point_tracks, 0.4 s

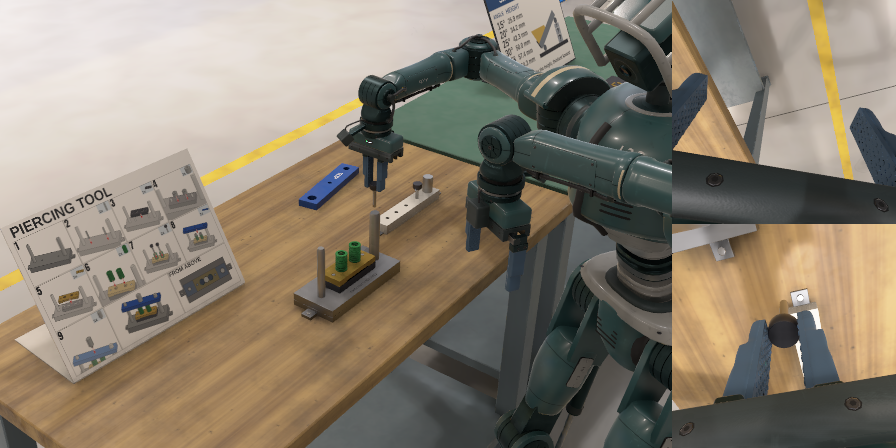R 84 -88 1924, 0 86 51, -78 -32 54, 22. L 241 59 1381, 0 86 51, 37 47 -80, 110. Base. Camera 1052, 0 -86 -51
0: (375.2, 131.3, 1.863)
1: (381.6, 185.0, 1.913)
2: (366.1, 179.3, 1.935)
10: (498.4, 193.2, 1.320)
11: (513.5, 283.4, 1.329)
12: (470.3, 240.9, 1.433)
base: (0.000, 0.000, 0.000)

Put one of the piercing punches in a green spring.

0: (362.2, 138.8, 1.771)
1: (365.0, 193.5, 1.826)
2: (357.0, 190.6, 1.837)
10: (498.3, 193.3, 1.320)
11: (513.5, 283.5, 1.329)
12: (470.3, 240.9, 1.433)
